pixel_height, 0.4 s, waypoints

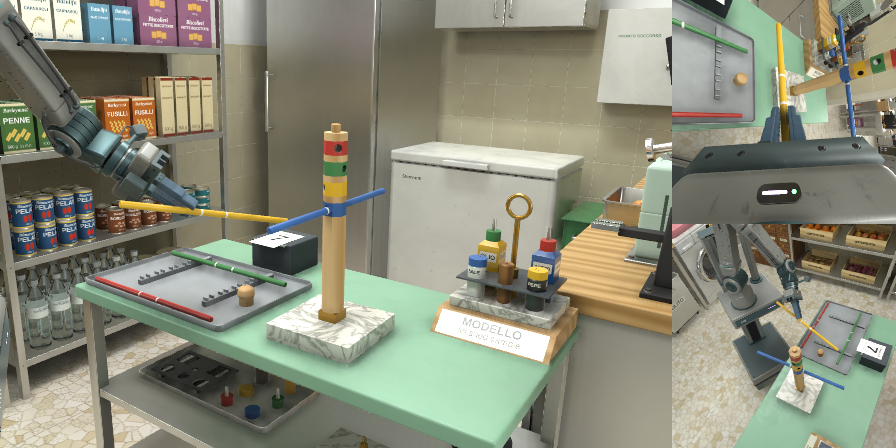R -262 253 1044, 79 60 13, 60 -71 -38, 11. Base. Camera 482, 1 26 97, 100 -2 0

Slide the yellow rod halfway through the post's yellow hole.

R178195260496538478497
